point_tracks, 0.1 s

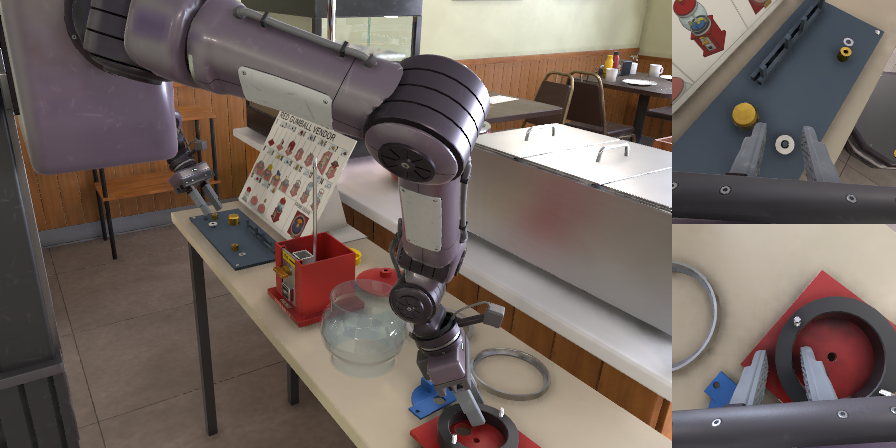R 208 274 858, 45 85 26, -19 38 -90, 32. L -327 -42 1515, 55 83 0, -50 33 -80, 34. Base. Camera 618, 1 -92 -39
0: (441.9, 342.4, 0.827)
1: (473.7, 395.2, 0.882)
2: (474.6, 418.4, 0.835)
10: (185.9, 169.2, 1.515)
11: (204.1, 210.3, 1.494)
12: (217.8, 204.0, 1.537)
base: (0.000, 0.000, 0.000)

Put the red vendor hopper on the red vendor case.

0: (441.5, 343.9, 0.827)
1: (473.4, 396.5, 0.882)
2: (474.3, 419.8, 0.835)
10: (185.7, 169.2, 1.515)
11: (203.9, 210.3, 1.493)
12: (217.6, 203.9, 1.536)
base: (0.000, 0.000, -0.001)
